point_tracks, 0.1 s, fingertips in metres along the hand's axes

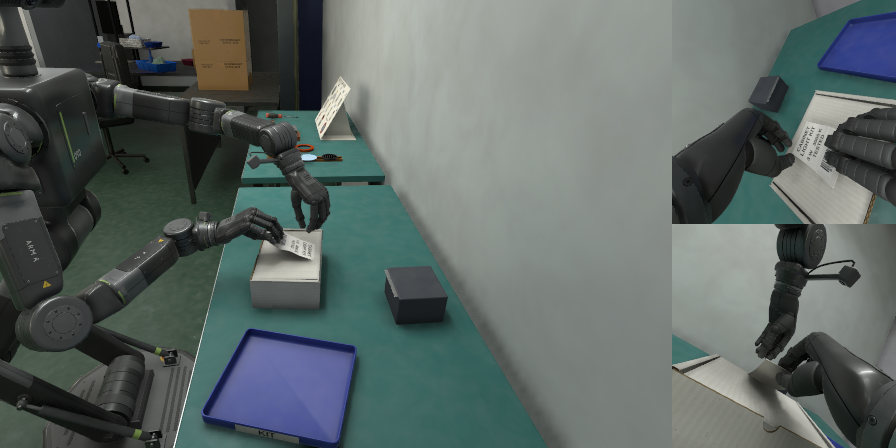R -144 29 954, 85 43 30, 52 -76 -38, 0, tips 15 43 123, 21 54 126, 4 54 125, -12 50 120, -27 51 110. L -73 3 976, -5 87 49, -82 -32 48, 9, tips 15 -35 125, 21 -59 126, 4 -59 126, -13 -59 122, -28 -61 109. Base. Camera 616, 3 -88 -48
0: (230.4, 213.2, 0.918)
1: (274.2, 237.8, 0.958)
2: (278.0, 231.6, 0.951)
3 thumb: (0.015, 0.043, 0.123)
4 index: (0.021, 0.054, 0.126)
5 middle: (0.004, 0.054, 0.125)
6 ring: (-0.012, 0.050, 0.120)
7 little: (-0.027, 0.051, 0.110)
10: (306.6, 180.1, 0.916)
11: (301.2, 222.5, 0.983)
12: (310.3, 226.2, 0.969)
13 thumb: (0.015, -0.035, 0.125)
14 index: (0.021, -0.059, 0.126)
15 middle: (0.004, -0.059, 0.126)
16 ring: (-0.013, -0.059, 0.122)
17 little: (-0.028, -0.061, 0.109)
base: (0.000, 0.000, 0.000)

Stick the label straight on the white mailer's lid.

0: (228.8, 215.9, 0.922)
1: (271.5, 241.6, 0.964)
2: (275.5, 235.6, 0.957)
3 thumb: (0.016, 0.055, 0.119)
4 index: (0.020, 0.044, 0.122)
5 middle: (0.004, 0.050, 0.123)
10: (305.9, 189.7, 0.900)
11: (300.8, 232.3, 0.966)
12: (309.9, 236.1, 0.953)
14 index: (0.021, -0.058, 0.125)
15 middle: (0.004, -0.058, 0.126)
